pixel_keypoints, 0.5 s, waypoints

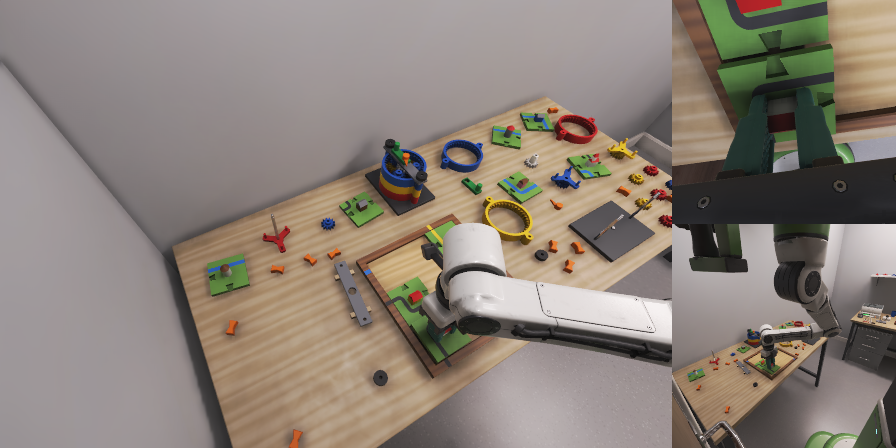R 196 194 614, 6 67 74, 87 -39 29, 22. Base. Head -41 54. Camera 658, 0 -59 -81

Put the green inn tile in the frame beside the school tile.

R615613523594666521609652518
